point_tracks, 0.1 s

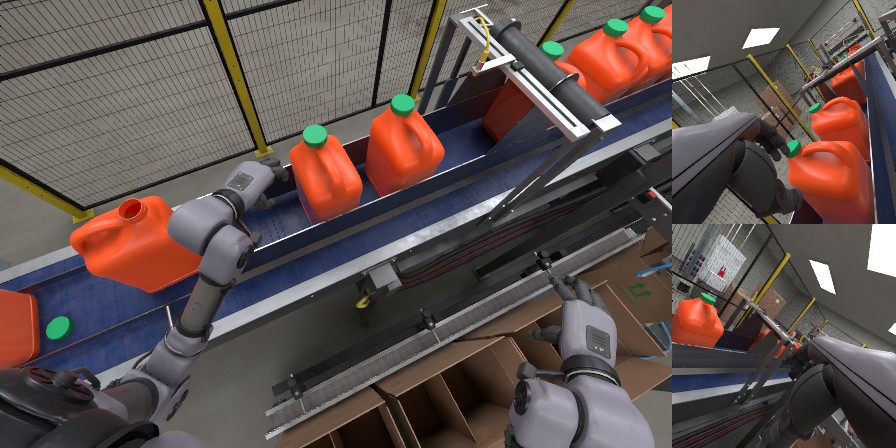R 403 161 558, 19 2 98, 39 -92 -6, 96, tips 15 -12 123, 26 105 124, 5 106 125, -16 106 122, -40 102 103. L -137 -80 666, 18 2 98, -39 92 5, 47, tips 15 -16 124, 23 -77 125, 5 -78 125, -14 -78 121, -35 -78 110. Base. Head 26 66. Camera 1497, 0 -41 -91
0: (587.5, 328.7, 0.440)
1: (532.7, 334.7, 0.561)
2: (559.2, 279.9, 0.554)
3: (0.015, -0.012, 0.123)
4: (0.026, 0.105, 0.124)
5: (0.005, 0.106, 0.125)
6: (-0.016, 0.106, 0.122)
7: (-0.040, 0.102, 0.103)
10: (250.1, 178.9, 0.548)
11: (269.3, 201.5, 0.668)
12: (280.4, 174.4, 0.664)
13: (0.015, -0.016, 0.124)
14: (0.023, -0.077, 0.125)
15: (0.005, -0.078, 0.125)
16: (-0.014, -0.078, 0.121)
17: (-0.035, -0.078, 0.110)
base: (0.000, 0.000, 0.000)
head: (0.450, 1.151)

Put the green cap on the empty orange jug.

0: (586.1, 329.0, 0.441)
1: (531.5, 334.7, 0.562)
2: (557.9, 280.1, 0.555)
10: (249.4, 178.7, 0.548)
11: (268.6, 201.4, 0.667)
12: (279.8, 174.3, 0.664)
13: (0.016, -0.016, 0.124)
14: (0.023, -0.078, 0.125)
17: (-0.034, -0.078, 0.110)
base: (-0.018, 0.063, 0.057)
head: (0.451, 1.151)
